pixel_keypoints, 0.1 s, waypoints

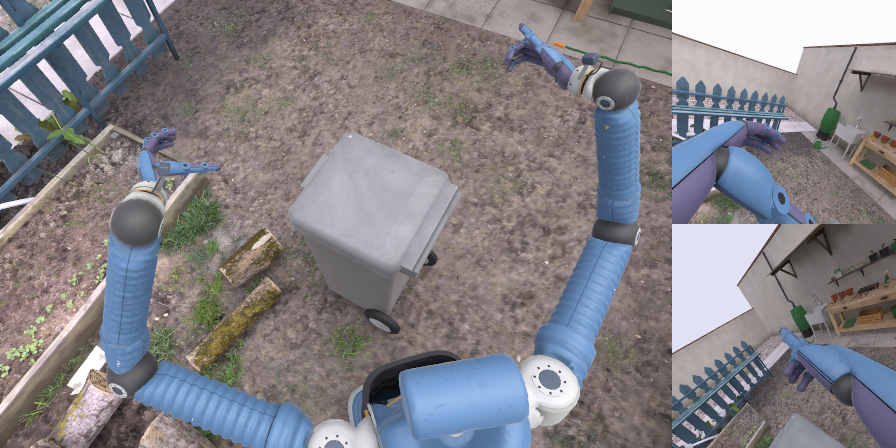R 395 -357 1027, -93 8 36, 12 -87 48, 0, tips 73 110 90, 22 80 121, 5 84 128, -13 78 122. L -309 -158 944, 55 -42 72, 78 56 -27, 116, tips 15 27 139, 23 -111 142, 6 -111 142, -11 -111 137. Camera 2305, -6 -46 -88

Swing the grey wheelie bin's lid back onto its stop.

R676248589626272588627263587i500500500m501500500r500500500 L309417500379414500335366500
